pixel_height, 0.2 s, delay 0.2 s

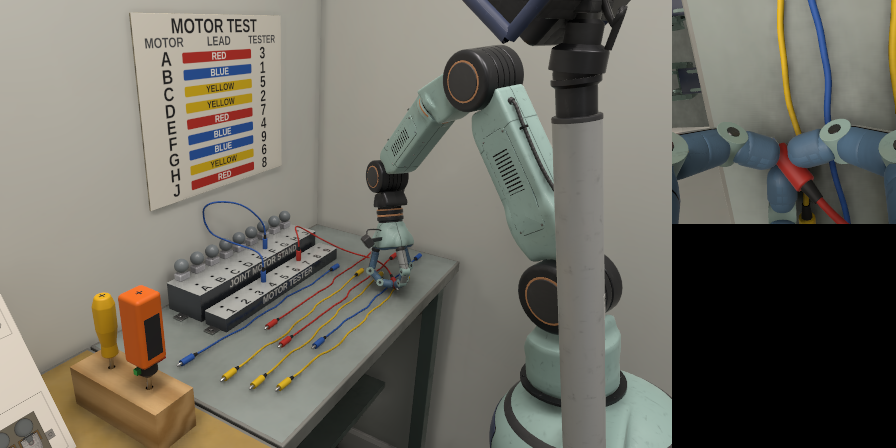R 153 571 1058, 11 94 -33, -31 35 89, 8, tips 0 -12 132, 11 5 131, -11 5 132. Base. Camera 587, 1 37 93, 100 -3 0

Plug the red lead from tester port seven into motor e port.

R396278038500500500492t500508495i487494492m513494491 B500500500
